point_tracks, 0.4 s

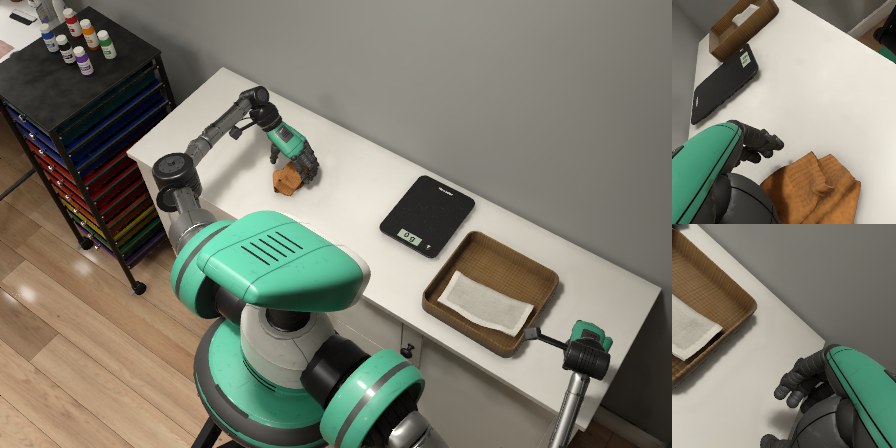R 479 266 1467, 3 57 82, 49 -73 49, 34, tips 15 22 124, 21 71 126, 4 72 126, -13 72 122, -28 74 109. L -121 -145 1922, 5 58 81, -81 -45 37, 96, tips 15 12 123, 21 -105 124, 4 -106 125, -12 -107 122, -28 -104 102. Base. Camera 2328, -5 -58 -82
0: (585.3, 327.1, 1.368)
1: (565.8, 364.6, 1.454)
2: (574.6, 342.9, 1.480)
3: (0.015, 0.022, 0.124)
4: (0.021, 0.071, 0.126)
5: (0.004, 0.072, 0.126)
6: (-0.013, 0.072, 0.122)
7: (-0.028, 0.074, 0.109)
10: (284.9, 138.1, 1.825)
11: (272.6, 159.5, 1.944)
12: (306.8, 178.1, 1.900)
13: (0.015, 0.012, 0.123)
14: (0.021, -0.105, 0.124)
15: (0.004, -0.106, 0.125)
16: (-0.012, -0.107, 0.122)
17: (-0.028, -0.104, 0.102)
base: (0.000, 0.000, 0.000)

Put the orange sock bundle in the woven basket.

0: (585.3, 327.1, 1.368)
1: (565.9, 364.6, 1.454)
2: (574.6, 342.9, 1.480)
5: (0.004, 0.072, 0.125)
6: (-0.012, 0.072, 0.121)
10: (285.8, 146.2, 1.853)
11: (274.0, 166.5, 1.972)
12: (306.9, 185.7, 1.928)
